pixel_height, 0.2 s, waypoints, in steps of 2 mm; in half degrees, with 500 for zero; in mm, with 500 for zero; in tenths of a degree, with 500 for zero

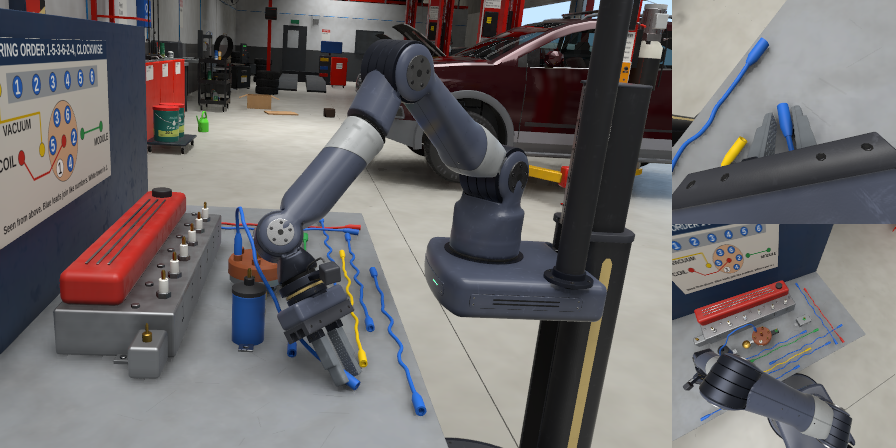R 43 452 811, 50 79 -36, -59 1 -81, 23. Base. Camera 1293, 2 27 96, 100 -6 0

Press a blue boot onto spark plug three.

R345371420500501500477 B500500500
